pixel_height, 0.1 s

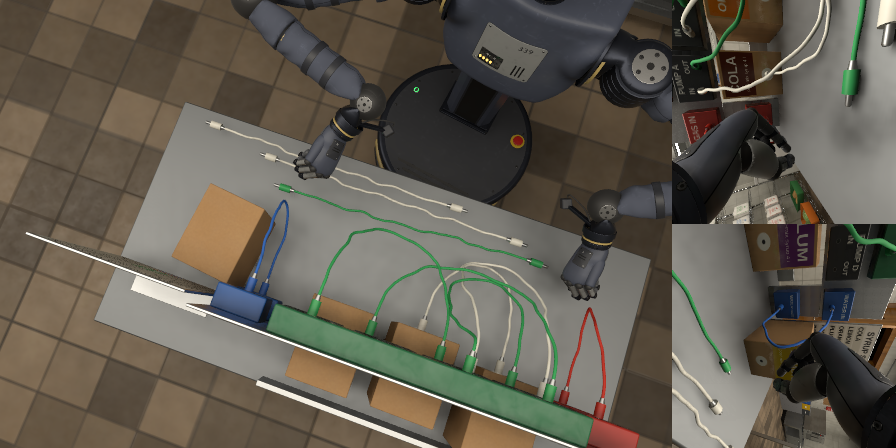R -101 1184 332, -72 69 7, -14 -4 -99, 0, tips 15 38 125, 16 56 126, 6 43 74, -10 40 66, -22 39 60. L 544 1262 54, 48 69 -55, 76 -2 65, 0, tips 15 -38 124, 16 -56 126, 6 -43 74, -10 -40 66, -21 -39 60. Base. Camera 1345, -2 99 16, 100 2 0

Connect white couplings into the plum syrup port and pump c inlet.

R286154145503510501500t500500500i500499499m500500500r500500500l501500500 L583289080500495499501t500501500i500500500m500500500r500500500l500500500 B500500500
